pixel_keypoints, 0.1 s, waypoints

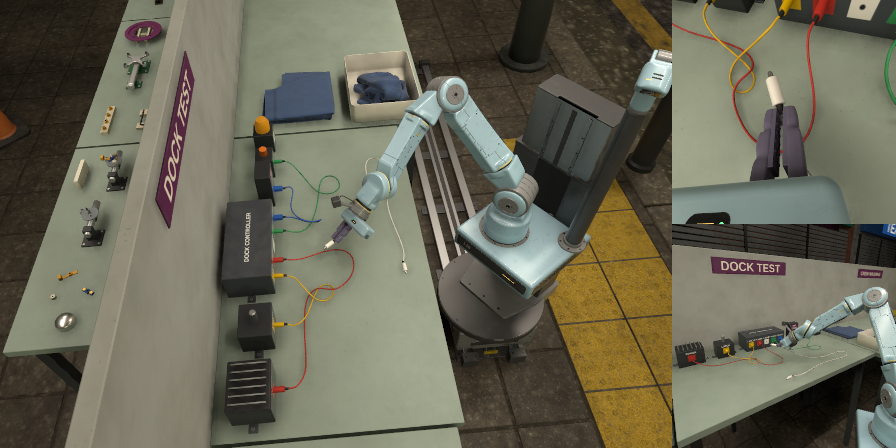R 3 37 1527, -63 76 15, -59 -60 55, 4. Base. Camera 1297, -5 -63 -77

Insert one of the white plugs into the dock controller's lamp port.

R505484493475519516475514514 B500500500
